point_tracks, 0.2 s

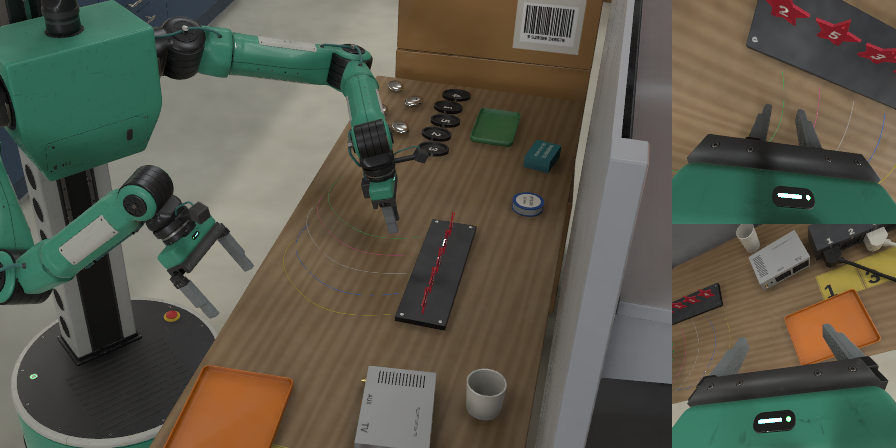R -180 105 1514, 60 74 30, -41 60 -69, 110. L 124 -5 1964, 24 81 53, -11 57 -82, 36. Camera 2005, 0 -82 -57
0: (180.6, 232.5, 1.478)
1: (245.7, 261.2, 1.559)
2: (207.7, 311.7, 1.469)
10: (380.2, 174.1, 1.900)
11: (391.5, 228.0, 1.941)
12: (393.0, 213.4, 1.987)

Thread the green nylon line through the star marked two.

0: (209.4, 237.0, 1.462)
1: (272.0, 266.3, 1.546)
2: (229.1, 318.9, 1.467)
10: (380.2, 175.1, 1.902)
11: (391.6, 228.9, 1.942)
12: (393.0, 214.3, 1.988)
